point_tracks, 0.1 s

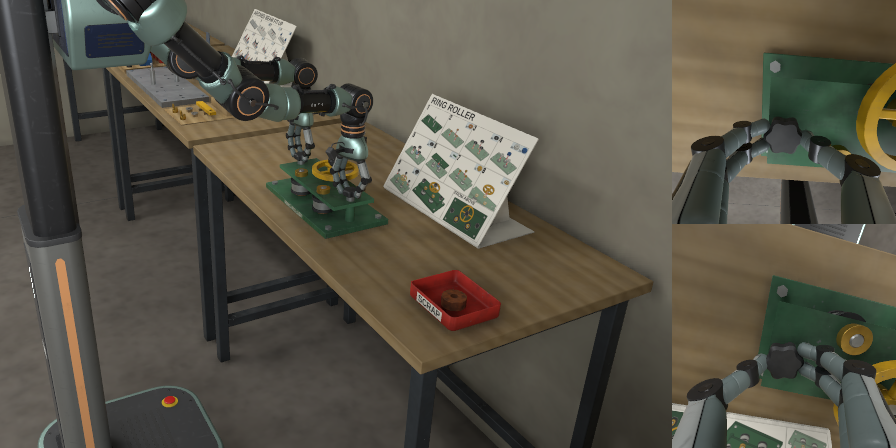R 38 -88 1797, -2 89 45, -71 -33 62, 30, tips 0 -24 145, 12 23 146, -12 23 147. L -100 -201 2012, -3 89 45, 51 40 -76, 30, tips 0 24 145, 12 -23 146, -12 -23 146. Base. Camera 1687, 3 -89 -45
0: (351.5, 144.1, 1.743)
1: (357.0, 191.5, 1.781)
2: (342.8, 185.6, 1.812)
3: (0.000, -0.024, 0.145)
4: (0.012, 0.023, 0.146)
5: (-0.012, 0.023, 0.147)
10: (300.6, 112.4, 1.958)
11: (304.3, 155.7, 1.993)
12: (296.0, 150.0, 2.031)
13: (0.000, 0.024, 0.145)
14: (0.012, -0.023, 0.146)
15: (-0.012, -0.023, 0.146)
base: (0.000, 0.000, 0.000)

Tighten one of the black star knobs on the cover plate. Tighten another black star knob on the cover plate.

0: (351.9, 144.1, 1.744)
1: (352.3, 191.3, 1.782)
2: (347.7, 185.9, 1.812)
3: (0.000, 0.000, 0.135)
4: (0.012, 0.005, 0.140)
5: (-0.012, 0.003, 0.139)
10: (300.7, 112.1, 1.958)
11: (300.4, 154.8, 1.996)
12: (300.3, 150.4, 2.028)
13: (0.000, 0.000, 0.136)
14: (0.012, -0.005, 0.140)
15: (-0.012, -0.005, 0.140)
base: (0.000, 0.000, -0.001)
